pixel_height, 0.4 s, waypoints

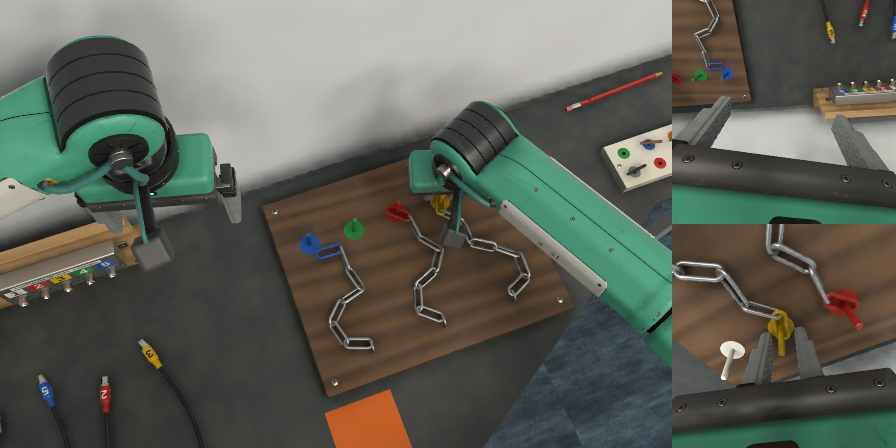R 147 829 367, -1 99 17, -100 -1 -4, 23. L -161 605 242, 0 100 0, -100 0 -9, 108. Camera 848, 0 93 36, 100 0 0

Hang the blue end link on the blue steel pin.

R442186032497500499505 L204216220501465499422
